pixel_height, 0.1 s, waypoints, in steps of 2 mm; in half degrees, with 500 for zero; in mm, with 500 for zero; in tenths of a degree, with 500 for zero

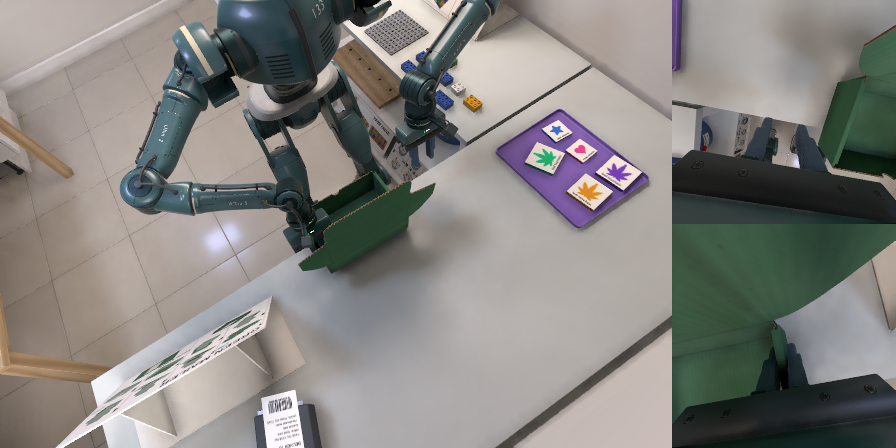R -165 917 358, 22 90 -37, -86 0 -51, 10. L 99 841 583, 9 98 -16, -86 -1 -51, 34. Base. Camera 1765, -13 89 44, 99 14 0

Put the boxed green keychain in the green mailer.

R322255427501499501497 L422156461501500500500 B500500500
